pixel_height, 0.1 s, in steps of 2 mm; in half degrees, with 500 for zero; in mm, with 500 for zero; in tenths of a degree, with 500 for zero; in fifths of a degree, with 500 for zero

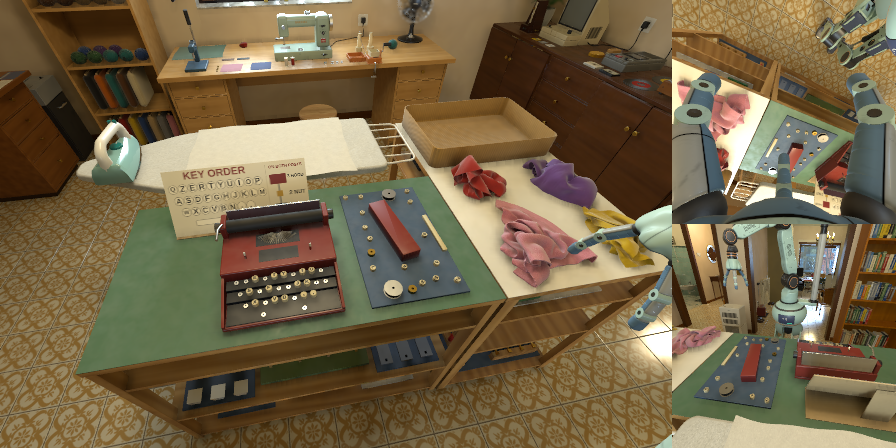R 480 423 279, 0 100 0, -99 0 -11, 142, tips 0 -82 147, 71 41 147, -71 41 147. Base. Head -6 46. Camera 1528, 0 72 69, 100 0 0

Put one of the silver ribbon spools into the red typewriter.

R626279553500500500500 B526476519
